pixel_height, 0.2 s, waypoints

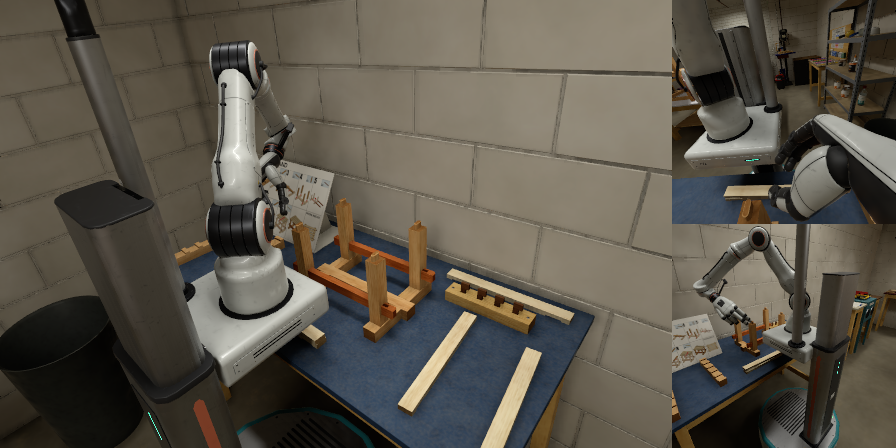R -235 517 1061, 33 75 -57, -86 0 -51, 34, tips 21 39 176, 33 95 178, 9 94 178, -14 58 94, -31 55 85. Base. Camera 804, -5 47 88, 100 10 0

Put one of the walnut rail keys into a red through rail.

R275202326499519502501t500500500i500500500m500499500r500500500l500500500 B500500500
